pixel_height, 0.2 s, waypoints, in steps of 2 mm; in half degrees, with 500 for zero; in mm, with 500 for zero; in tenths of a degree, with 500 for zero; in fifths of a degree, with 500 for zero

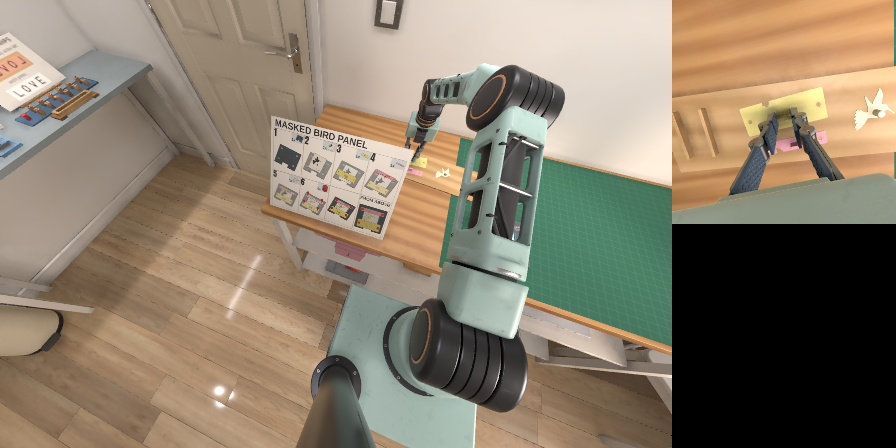R 297 662 661, 4 99 12, 95 0 -32, 23. Base. Head 20 62. Camera 1515, 0 88 47, 100 0 0

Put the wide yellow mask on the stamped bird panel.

R410153432500500500494 B500500500
